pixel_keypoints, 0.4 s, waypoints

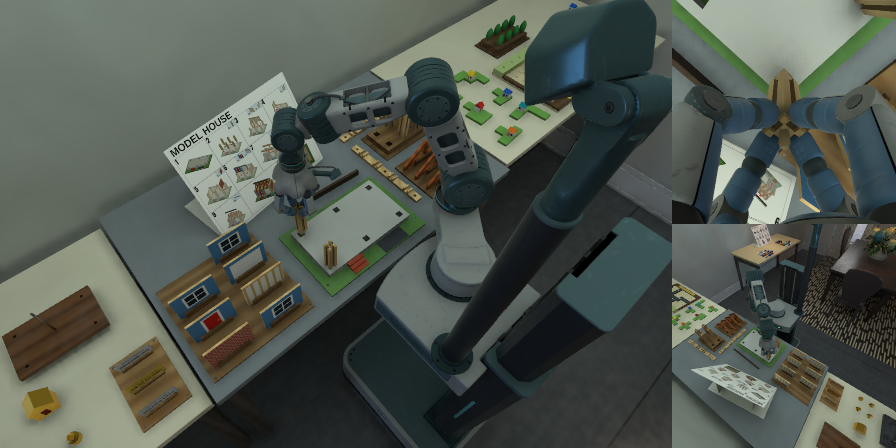R -97 -45 1072, 0 56 83, -76 53 -36, 18, tips 0 -18 156, 19 0 156, 0 18 157, -18 0 157. Base. Camera 1819, 0 -57 -82

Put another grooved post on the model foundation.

R458427503464470500458476504t500508496i487500493m500486493r514500493 B500500500
